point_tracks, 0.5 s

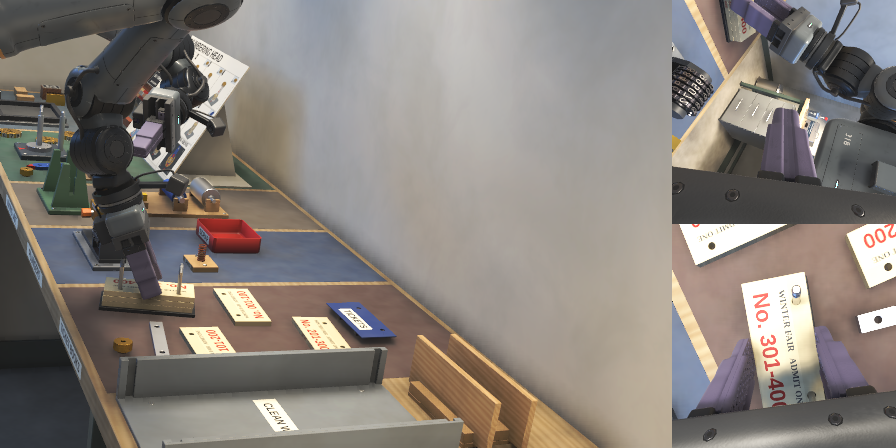R -272 84 1500, 27 91 33, 16 29 -94, 55. L -315 -122 1648, -23 56 -80, 7 -81 -59, 0. Base. Camera 577, 15 -95 -28
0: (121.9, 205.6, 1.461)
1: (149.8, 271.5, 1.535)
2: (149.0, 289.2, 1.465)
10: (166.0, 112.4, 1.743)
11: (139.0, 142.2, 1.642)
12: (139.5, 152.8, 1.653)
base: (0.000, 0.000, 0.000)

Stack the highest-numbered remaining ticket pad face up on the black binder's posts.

0: (122.0, 206.2, 1.461)
1: (149.8, 270.9, 1.541)
2: (148.8, 291.2, 1.460)
10: (165.9, 112.4, 1.743)
11: (139.0, 142.2, 1.642)
12: (139.4, 152.7, 1.653)
